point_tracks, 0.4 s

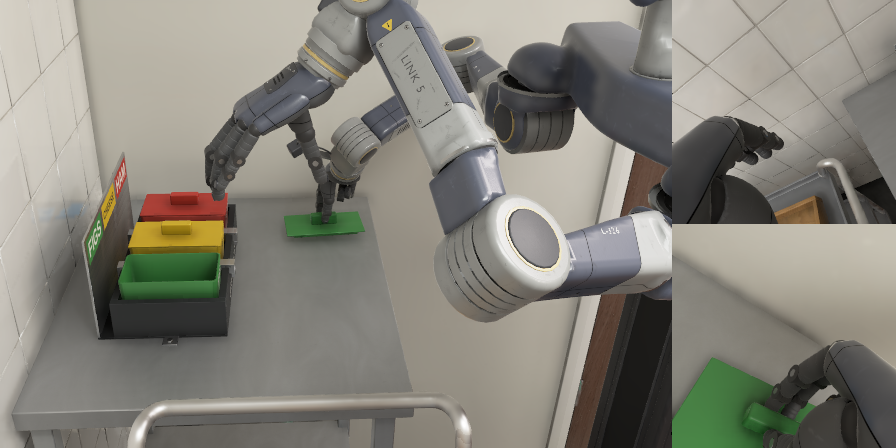R -23 -22 1486, -17 86 47, -7 -49 87, 11, tips 14 32 124, 24 57 126, 6 59 126, -10 40 62, -21 39 56. L -75 -53 837, -2 87 49, 98 -8 19, 96, tips 15 12 123, 21 -106 124, 4 -106 125, -13 -107 122, -28 -104 102. Base. Camera 754, 2 -87 -49
0: (333.8, 158.0, 1.430)
1: (324.2, 215.6, 1.473)
2: (323.3, 208.3, 1.500)
3: (0.014, 0.032, 0.124)
4: (0.024, 0.057, 0.126)
5: (0.006, 0.059, 0.126)
6: (-0.010, 0.040, 0.062)
7: (-0.021, 0.039, 0.056)
10: (265.9, 74.3, 0.778)
11: (319.1, 173.1, 0.848)
12: (217.5, 180.6, 0.826)
13: (0.015, 0.012, 0.123)
14: (0.021, -0.106, 0.124)
15: (0.004, -0.106, 0.125)
16: (-0.013, -0.107, 0.122)
17: (-0.028, -0.104, 0.102)
base: (0.000, 0.000, 0.000)

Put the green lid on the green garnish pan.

0: (314.5, 139.0, 1.353)
1: (304.9, 198.8, 1.401)
2: (304.6, 194.0, 1.419)
3: (0.017, 0.049, 0.120)
4: (0.022, 0.048, 0.123)
5: (0.006, 0.053, 0.122)
6: (-0.010, 0.041, 0.057)
7: (-0.021, 0.040, 0.053)
10: (266.2, 74.3, 0.778)
11: (319.2, 173.2, 0.847)
12: (217.6, 180.5, 0.826)
